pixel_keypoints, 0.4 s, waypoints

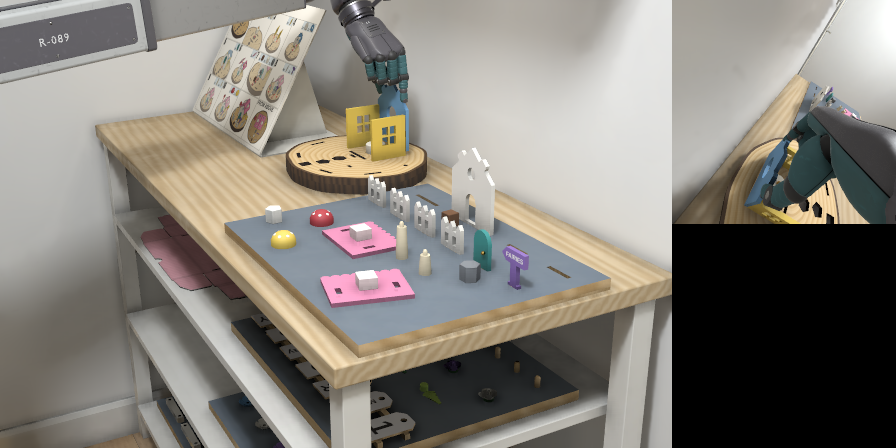R 103 -237 1631, 18 88 44, 46 32 -83, 39, tips 14 3 122, 14 83 123, 7 33 70, -8 29 64, -17 31 57. Base. Camera 505, -3 -93 -36

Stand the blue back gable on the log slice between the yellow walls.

R546213503550307499562314506t502531496i503470496m500500499r500500499l500500501 B500500500
